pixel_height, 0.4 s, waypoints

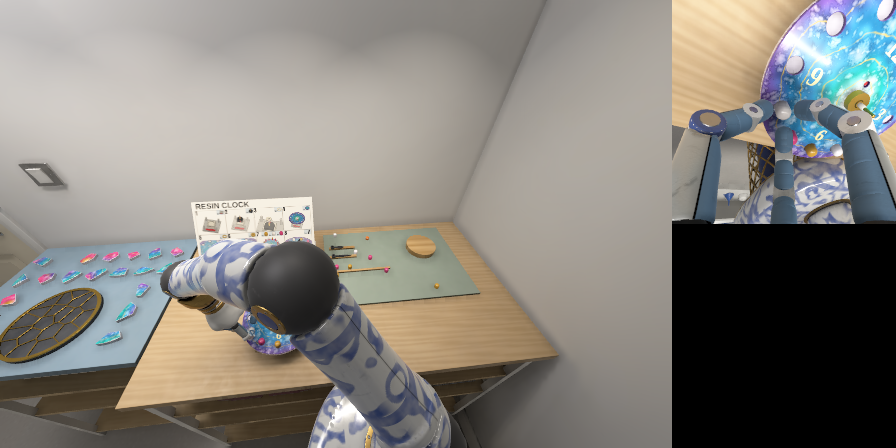R -241 608 293, 23 97 9, 96 -24 12, 22, tips 0 -20 147, 16 10 147, -16 9 147. Base. Camera 705, 0 64 77, 100 0 0

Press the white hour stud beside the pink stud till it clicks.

R246326098495501493478t500509497i491495496m508496496 B500500500
